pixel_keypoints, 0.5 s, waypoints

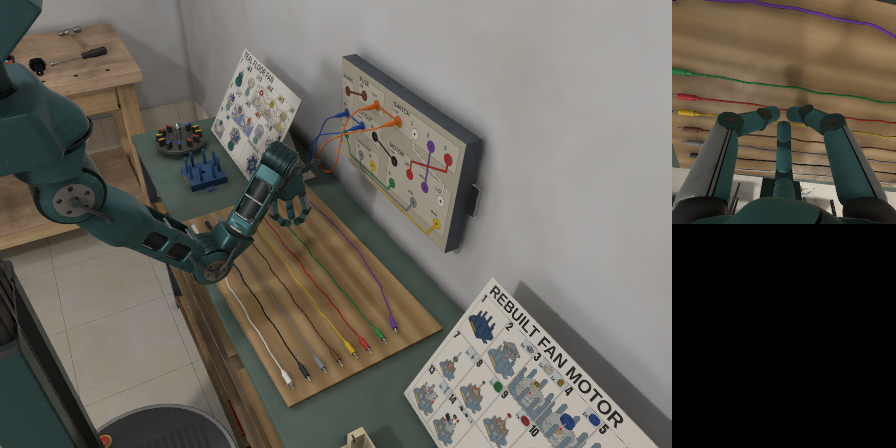R -109 -13 1308, 8 73 68, 17 66 -73, 10, tips 0 -14 152, 11 6 152, -11 6 152. Base. Camera 1766, 2 -77 -63

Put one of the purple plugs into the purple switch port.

R433396560434442561438456562t500501500i501501501m500501501 B500500500
